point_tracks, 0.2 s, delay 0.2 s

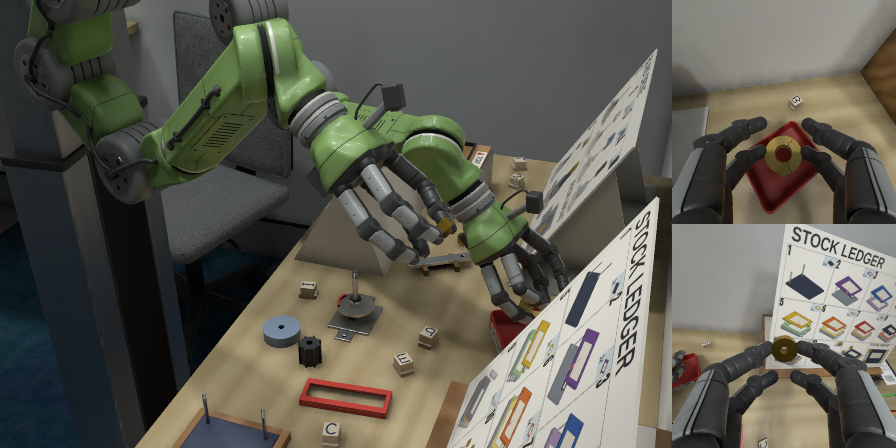R 90 14 810, 66 74 -15, -44 21 -87, 22, tips 19 -18 147, 18 20 147, -18 14 145, -18 -15 145. L 280 102 1081, 60 80 3, -55 44 -71, 37, tips 18 27 147, 18 -27 147, -18 -28 147, -18 27 147. Base. Camera 741, -3 -86 -51
0: (346.2, 150.7, 0.829)
1: (431.5, 232.6, 0.829)
2: (417.1, 242.0, 0.792)
3: (0.019, -0.018, 0.147)
4: (0.018, 0.020, 0.147)
5: (-0.018, 0.014, 0.145)
6: (-0.018, -0.015, 0.145)
10: (490.3, 227.9, 1.078)
11: (535.5, 310.3, 1.061)
12: (551.2, 288.6, 1.102)
13: (0.018, 0.027, 0.147)
14: (0.018, -0.027, 0.147)
15: (-0.018, -0.028, 0.147)
16: (-0.018, 0.027, 0.147)
base: (0.000, 0.000, 0.000)

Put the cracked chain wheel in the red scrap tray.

0: (346.3, 150.6, 0.829)
1: (429.2, 234.1, 0.822)
2: (419.9, 240.1, 0.799)
3: (0.019, -0.015, 0.146)
4: (0.018, 0.014, 0.145)
5: (-0.018, 0.016, 0.145)
6: (-0.018, -0.016, 0.145)
10: (496.7, 236.5, 1.079)
11: (540.4, 319.0, 1.069)
12: (553.7, 296.2, 1.111)
15: (-0.018, -0.016, 0.144)
16: (-0.018, 0.017, 0.145)
